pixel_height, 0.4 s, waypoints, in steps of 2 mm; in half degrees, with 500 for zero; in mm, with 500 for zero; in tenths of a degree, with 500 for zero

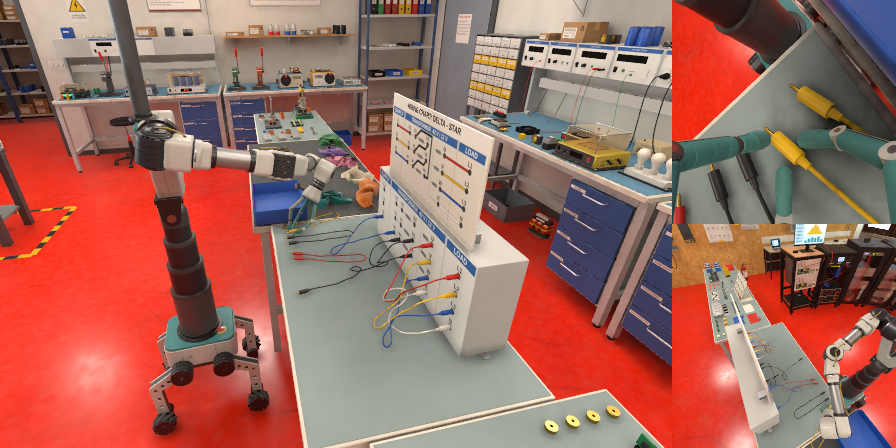R -194 801 1440, -50 79 -36, 64 62 46, 27, tips 0 -20 200, 17 10 199, -18 10 200. Base. Camera 1619, -1 48 88, 100 1 0

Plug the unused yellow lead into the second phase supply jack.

R292229407500500500501t500500500i501501500m500501500 B500500500
